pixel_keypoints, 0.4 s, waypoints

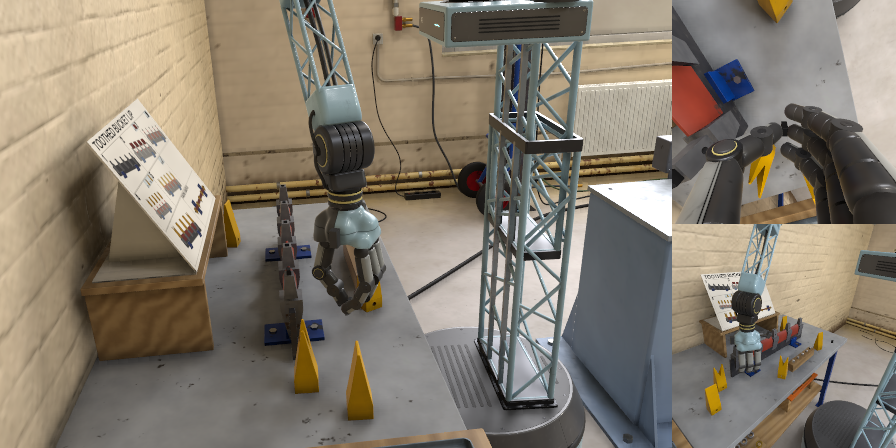R 24 130 1093, 4 93 36, 93 9 -34, 5, tips 0 -14 176, 30 9 177, 0 14 178, -30 6 177. Camera 660, -4 -93 -37

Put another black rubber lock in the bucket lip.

R463433563466520559475519565t500503499i500500500m500497499r500500500
